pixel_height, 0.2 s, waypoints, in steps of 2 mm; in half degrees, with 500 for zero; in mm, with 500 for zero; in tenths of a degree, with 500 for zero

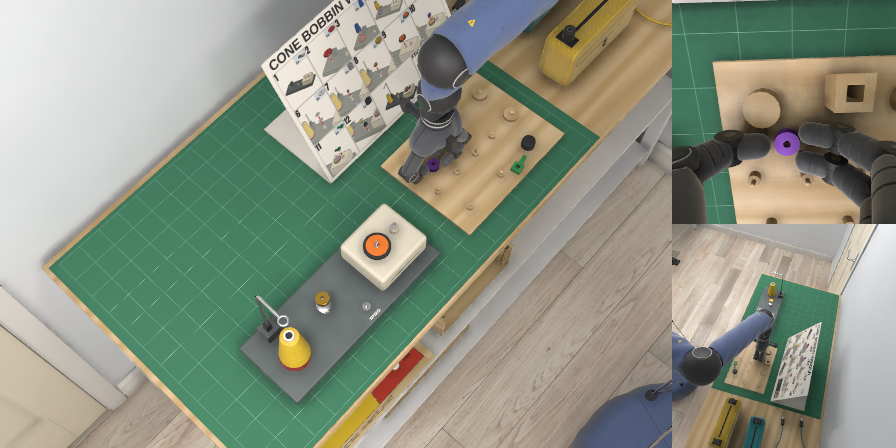R 104 1507 837, 0 100 1, 75 0 66, 24, tips 0 -24 158, 15 23 160, -15 22 160. Base. Camera 2366, -5 90 43, 100 6 0

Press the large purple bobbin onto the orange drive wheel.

R431165428500500500493t500503500i500495500m500495500 B500500500
